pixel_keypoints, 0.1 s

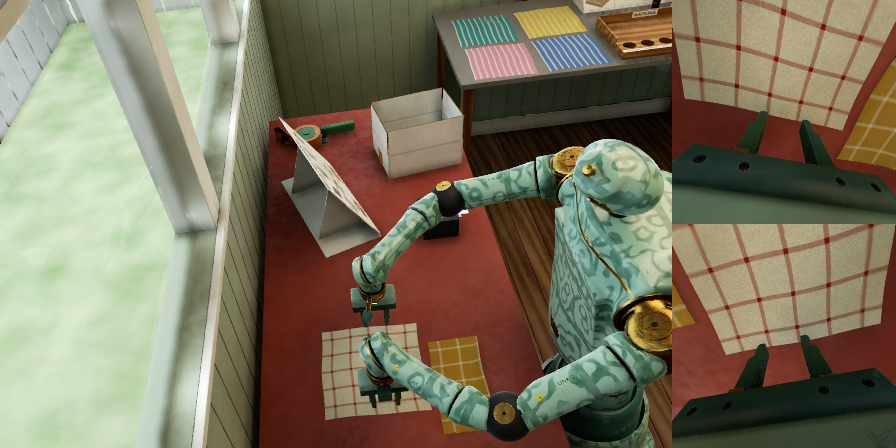R 107 260 1593, 11 71 69, -99 11 4, 46. L 120 425 1427, 12 71 70, 99 -12 -5, 46. Base. Camera 1353, -11 -71 -70

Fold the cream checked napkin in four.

R531606508547645508522649507 L540726510557763509530768509 B500500500
